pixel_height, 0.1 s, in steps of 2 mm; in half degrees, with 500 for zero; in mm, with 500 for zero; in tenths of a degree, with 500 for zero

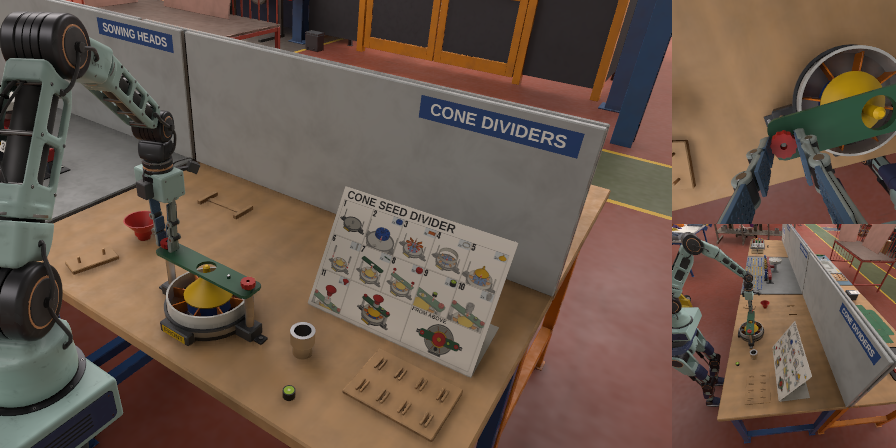R -360 706 1072, -1 100 -1, 82 0 -58, 30. Base. Camera 1714, 3 52 86, 100 -5 0

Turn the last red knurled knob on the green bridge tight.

R166238504500555499490 B500500500
